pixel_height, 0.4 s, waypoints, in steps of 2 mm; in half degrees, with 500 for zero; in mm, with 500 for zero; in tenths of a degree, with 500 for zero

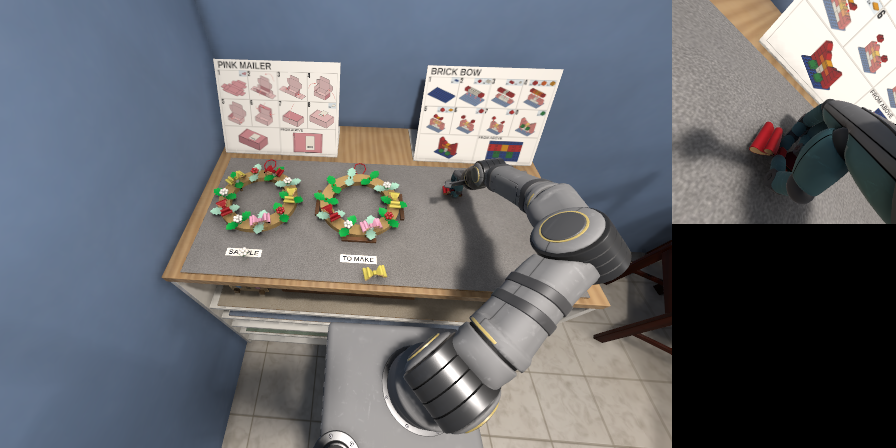R 378 637 580, 0 100 0, 16 0 99, 3, tips 14 27 90, 15 48 91, 6 37 62. Base. Camera 1503, 0 81 58, 100 0 0

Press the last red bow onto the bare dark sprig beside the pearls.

R451189438500500500497t502517492i503485491m500500496 B500500500
